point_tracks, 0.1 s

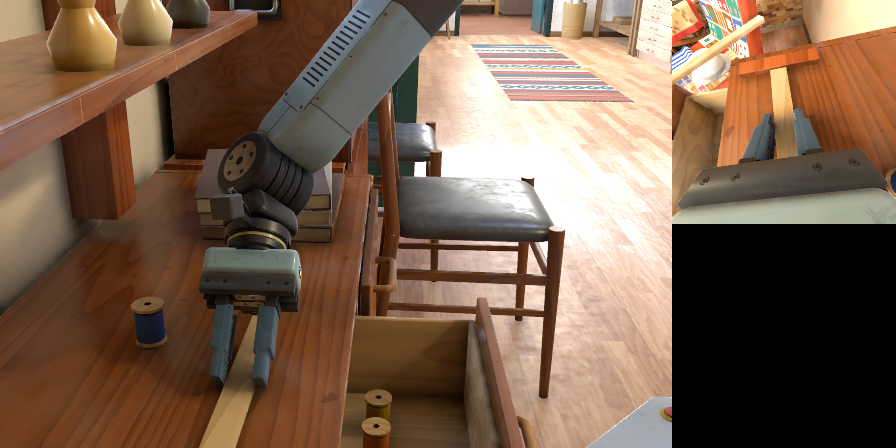R -92 140 690, -6 86 -51, -100 -3 7, 29. Camera 399, 0 -93 -36
0: (253.9, 259.1, 0.752)
1: (264.4, 370.9, 0.688)
2: (213.5, 368.7, 0.692)

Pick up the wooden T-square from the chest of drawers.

0: (252.6, 246.6, 0.751)
1: (246.9, 357.6, 0.690)
2: (226.4, 356.6, 0.692)
